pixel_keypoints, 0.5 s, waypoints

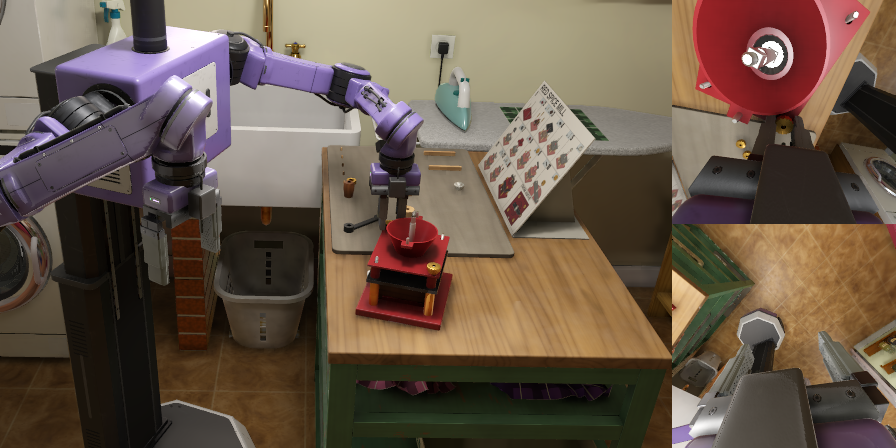R -207 46 1030, -4 88 48, -53 39 -76, 94. L 111 -3 1524, -4 88 48, -100 -1 -7, 24. Base. Camera 851, 4 -88 -48

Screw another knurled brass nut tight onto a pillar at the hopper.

R345430500 L558417500549491511558503489 B500500500
